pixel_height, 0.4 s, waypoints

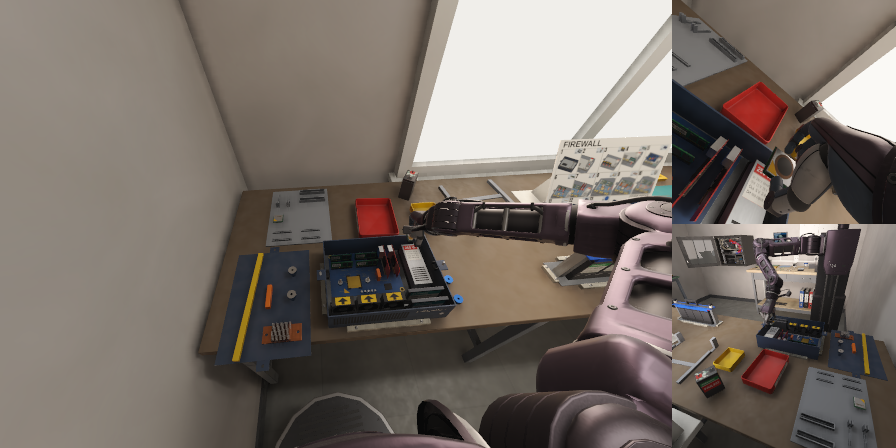R 221 522 423, 0 100 0, 1 0 100, 21, tips 14 16 91, 14 60 92, 5 38 52, -9 36 47, -18 35 43. Base. Head -12 48. Camera 663, 0 74 67, 100 0 0

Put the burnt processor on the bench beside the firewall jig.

R439225134500501500485t500505498i501493498m500500501r501499501l501499501 B500499500 E501503
